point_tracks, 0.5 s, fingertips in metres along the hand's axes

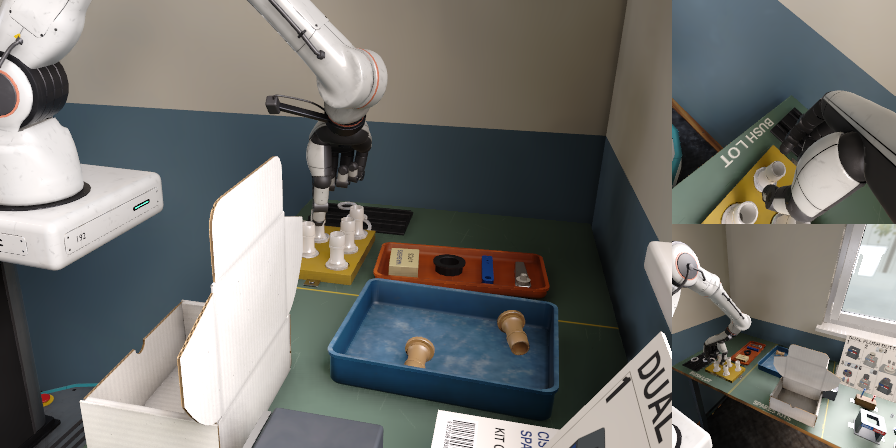R -31 -32 1177, -11 92 39, -3 -39 92, 31, tips 21 30 177, 22 103 178, 9 62 105, -14 57 93, -30 55 84. Base. Camera 478, 0 -93 -36
0: (325.1, 141.0, 1.130)
1: (318.0, 210.7, 1.153)
2: (317.8, 200.3, 1.200)
3 thumb: (0.021, 0.030, 0.177)
4 index: (0.022, 0.103, 0.178)
5 middle: (0.009, 0.062, 0.105)
6 ring: (-0.014, 0.057, 0.093)
7 little: (-0.030, 0.055, 0.084)
base: (0.000, 0.000, 0.000)

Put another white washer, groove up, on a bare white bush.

0: (345.8, 114.0, 1.198)
1: (333.6, 178.3, 1.234)
2: (345.3, 169.4, 1.276)
